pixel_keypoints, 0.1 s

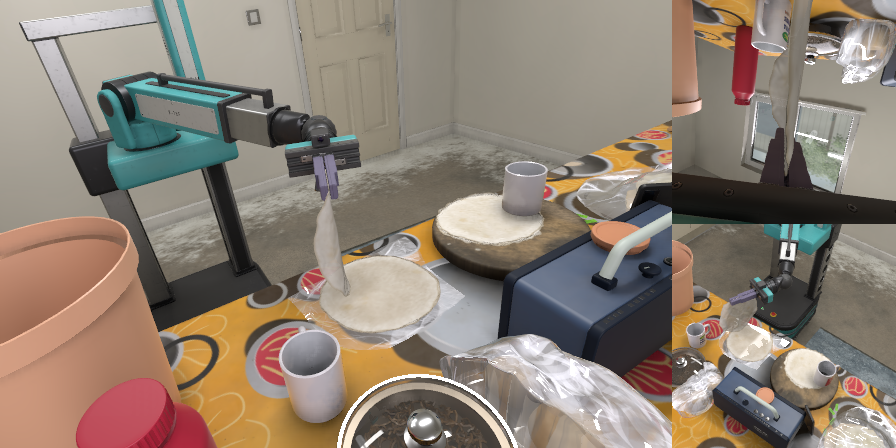R -11 -51 587, 9 50 -86, 99 -15 1, 2. Camera 1246, -12 -86 -50

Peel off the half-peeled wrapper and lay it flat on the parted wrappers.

R479407497481452496492448498
